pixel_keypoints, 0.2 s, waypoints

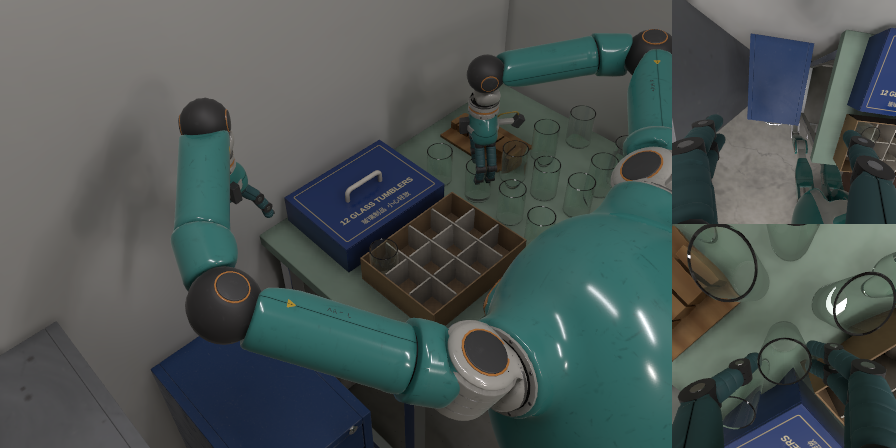R 302 -120 1592, 8 70 71, 9 71 -70, 48, tips 0 -33 145, 12 32 147, -12 32 147. L -168 18 1248, 8 69 72, 70 -55 45, 126, tips 0 75 145, 12 -74 147, -12 -74 147. Base. Camera 1968, -8 -69 -72

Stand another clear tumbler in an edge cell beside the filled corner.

R644333487639389484644414491t500511498i500492499m500491499 L384435500 B500500500
